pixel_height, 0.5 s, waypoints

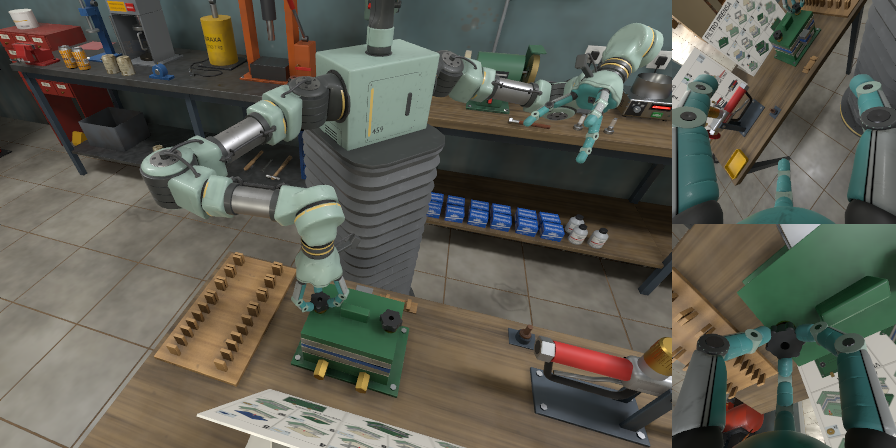R -34 594 443, -1 100 0, 15 0 -99, 33, tips 0 -24 145, 22 10 146, -21 14 145. L 501 344 696, -61 61 -51, -64 0 77, 142, tips 0 82 147, 71 -41 147, -71 -41 147. Base. Camera 747, 0 66 75, 100 0 0

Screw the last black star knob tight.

R318297154500494500505t500498500i503501500m497502500 L565133403500500500500 B500500500
